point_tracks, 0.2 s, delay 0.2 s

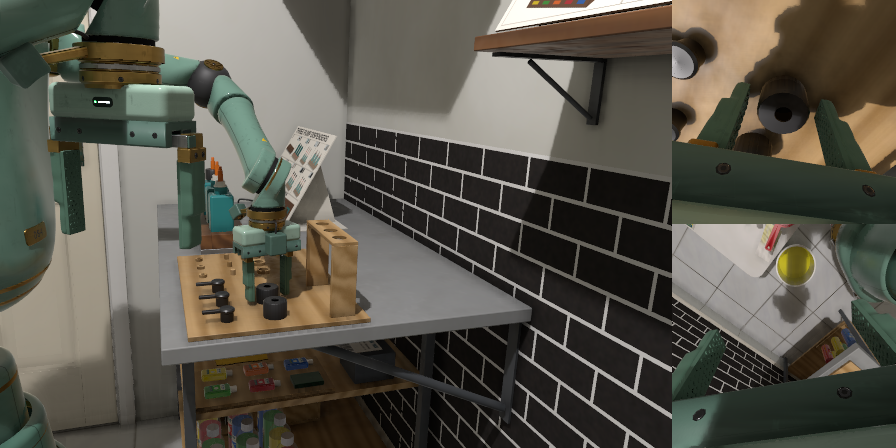R -182 2 473, -3 97 23, -96 -10 27, 110. L -123 120 966, -2 97 22, 84 -11 53, 58. Base. Camera 375, 3 -97 -23
0: (120.7, 84.4, 0.446)
1: (194.0, 232.7, 0.456)
2: (67.7, 218.1, 0.491)
10: (266.1, 224.7, 0.939)
11: (285.8, 286.1, 0.987)
12: (246.6, 293.5, 0.946)
base: (0.000, 0.000, 0.000)

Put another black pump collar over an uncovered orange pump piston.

0: (120.9, 84.6, 0.446)
1: (194.0, 232.8, 0.456)
2: (67.8, 218.1, 0.491)
10: (266.0, 224.9, 0.939)
11: (276.2, 288.1, 0.976)
12: (257.0, 291.8, 0.956)
